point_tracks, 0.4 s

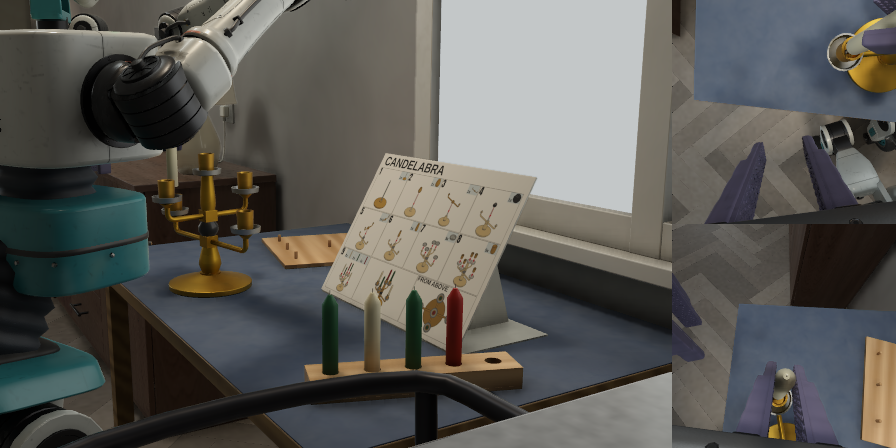R -324 -159 1517, -21 71 68, 92 -8 38, 19. L -468 -113 1519, 0 98 19, 70 13 -70, 44. Base. Camera 401, 0 -98 -19
0: (173.8, 91.4, 1.436)
1: (159.4, 142.1, 1.510)
2: (179.2, 141.3, 1.525)
10: (92.3, 103.6, 1.496)
11: (104.2, 166.9, 1.496)
12: (88.4, 164.2, 1.541)
base: (0.000, 0.000, 0.000)

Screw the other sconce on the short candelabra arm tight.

0: (175.0, 96.1, 1.435)
1: (165.3, 146.4, 1.512)
2: (175.7, 145.9, 1.519)
10: (92.4, 103.7, 1.496)
11: (104.4, 166.9, 1.497)
12: (88.6, 164.2, 1.542)
